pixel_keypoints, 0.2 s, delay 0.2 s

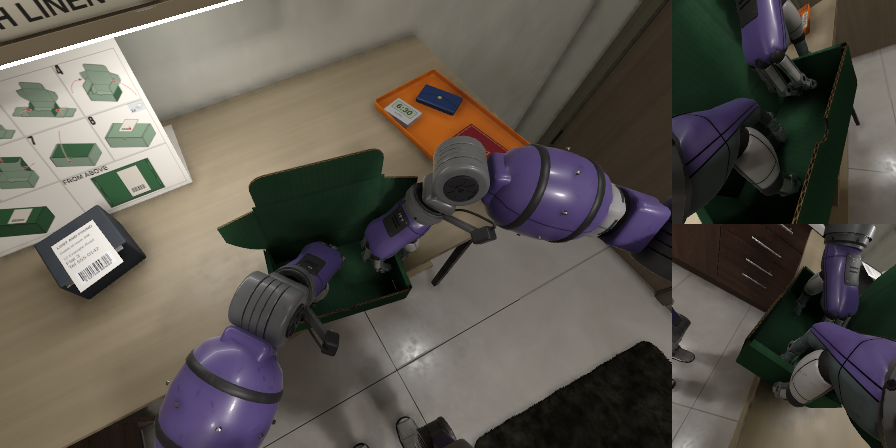R 105 62 605, 19 41 89, -93 36 4, 10, tips 16 39 123, 24 64 125, 4 64 124, -12 63 121. L -22 107 604, -3 45 89, -46 79 -41, 48, tips 15 -17 124, 21 -82 126, 4 -79 125, -13 -80 121. Base. Camera 1500, -1 -47 -88

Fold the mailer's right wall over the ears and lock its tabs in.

R554511502572540501542558503t499483501i497513500m500513501r500511501 L486558515476621508497565515t501511500i500499500m500500500r500500500 B500500500
